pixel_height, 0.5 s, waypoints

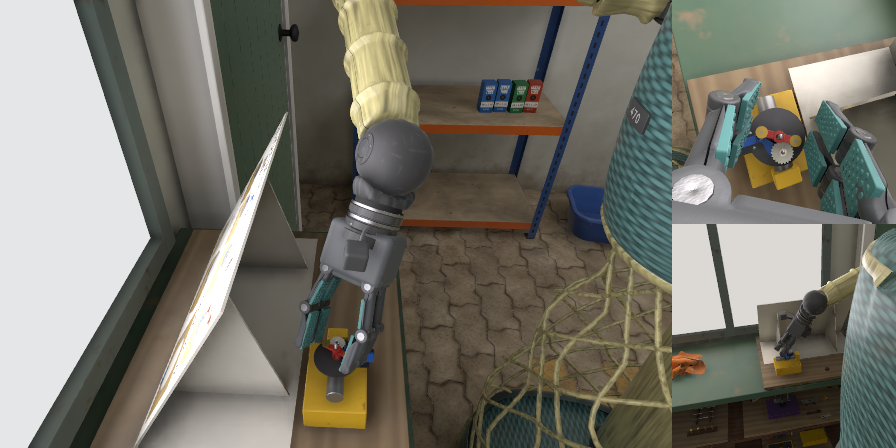R -4 449 349, -30 84 -45, -84 0 55, 52. Camera 580, 0 61 79, 100 0 0

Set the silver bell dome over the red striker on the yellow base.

R340295159504515491528
